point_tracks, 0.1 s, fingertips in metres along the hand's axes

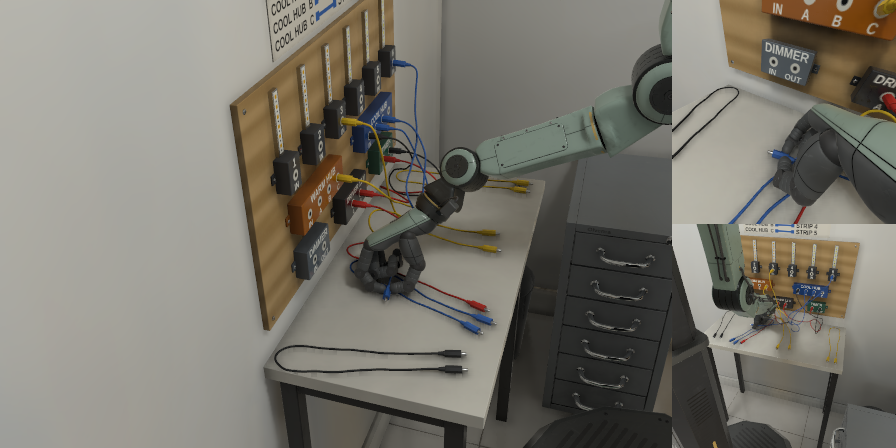R 94 128 1260, -3 99 15, -96 -7 27, 0, tips 22 44 127, 25 69 130, 8 52 78, -14 49 70. Base. Camera 780, -6 -85 -53
0: (389.5, 228.2, 1.242)
1: (392.5, 294.5, 1.258)
2: (381.6, 293.4, 1.263)
3 thumb: (0.022, 0.044, 0.127)
4 index: (0.025, 0.069, 0.130)
5 middle: (0.008, 0.052, 0.078)
6 ring: (-0.014, 0.049, 0.070)
base: (0.000, 0.000, 0.000)

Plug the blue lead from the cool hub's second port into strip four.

0: (389.9, 225.3, 1.239)
1: (393.0, 291.9, 1.254)
2: (382.1, 290.9, 1.260)
3 thumb: (0.025, 0.059, 0.120)
4 index: (0.028, 0.055, 0.122)
5 middle: (0.008, 0.053, 0.076)
6 ring: (-0.014, 0.050, 0.068)
